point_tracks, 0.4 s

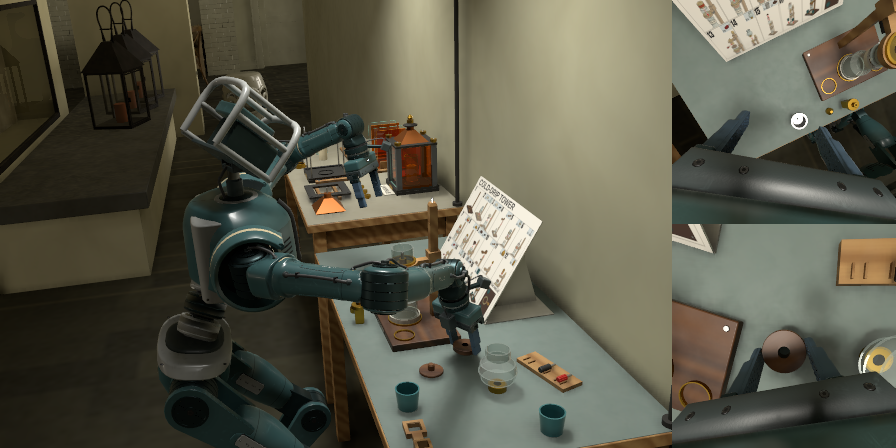R 302 281 1643, 26 83 49, 64 23 -73, 57. L 98 -74 1983, 28 93 23, -48 34 -81, 92. Base. Camera 897, -7 -93 -35
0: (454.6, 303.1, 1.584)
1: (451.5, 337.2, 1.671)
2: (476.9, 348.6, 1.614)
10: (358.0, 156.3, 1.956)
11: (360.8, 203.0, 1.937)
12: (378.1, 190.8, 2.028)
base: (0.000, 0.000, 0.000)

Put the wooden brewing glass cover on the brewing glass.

0: (444.4, 267.7, 1.581)
1: (443.7, 304.6, 1.664)
2: (465.5, 313.4, 1.615)
10: (358.1, 156.3, 1.956)
11: (360.9, 203.0, 1.937)
12: (378.2, 190.8, 2.028)
